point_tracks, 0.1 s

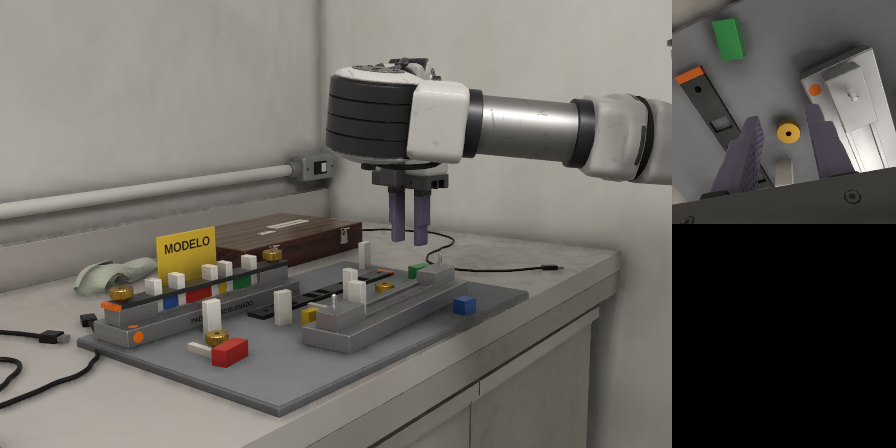R 109 17 1161, 2 98 18, 66 12 -74, 35. Camera 317, -2 -98 -18
0: (408.3, 153.1, 1.140)
1: (395.0, 231.8, 1.181)
2: (422.2, 236.7, 1.141)

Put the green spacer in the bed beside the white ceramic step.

0: (418.2, 161.1, 1.189)
1: (405.4, 235.9, 1.233)
2: (430.3, 241.3, 1.190)
